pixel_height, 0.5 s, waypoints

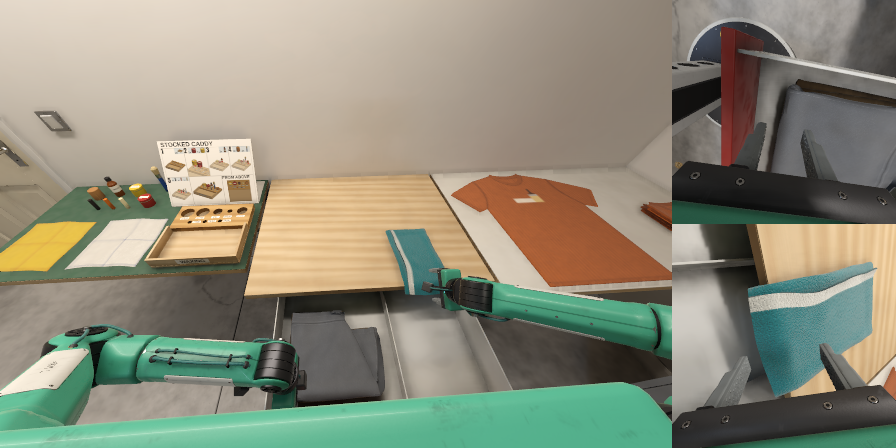R 327 672 375, -4 81 58, -5 -58 81, 83. L -111 732 98, 5 100 -8, -6 8 99, 42. Base. Camera 877, 0 71 70, 100 0 0

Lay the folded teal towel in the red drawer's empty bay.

R430285176500499500503 L293391146 B500500500
